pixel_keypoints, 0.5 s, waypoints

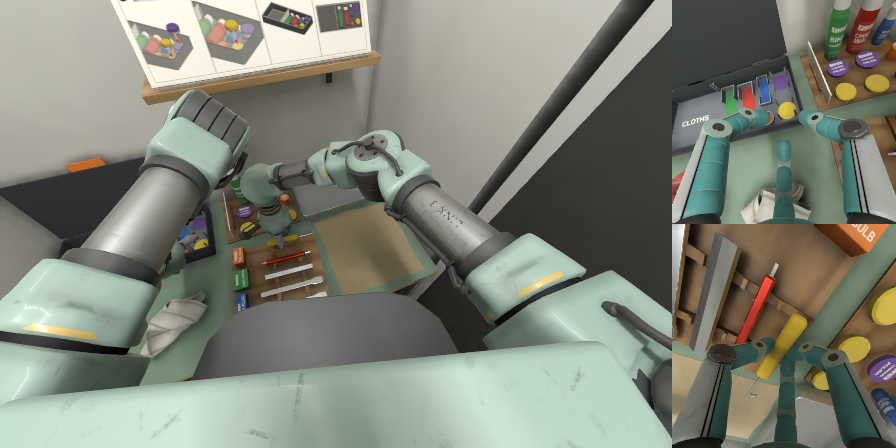R -169 42 722, 0 57 82, -28 -79 54, 10, tips 0 -20 146, 5 8 143, -5 8 142. L -402 51 594, -27 -22 94, 85 -52 12, 39, tips 0 28 147, 24 -14 146, -24 -14 146. Base. Head -5 55. Camera 1478, 0 -57 -82

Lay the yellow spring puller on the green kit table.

R436476467447522466444506475t500527485i478483480m521483481 L321553500355517501331538500t500500500i500500500m500500500 B500499500 E496499
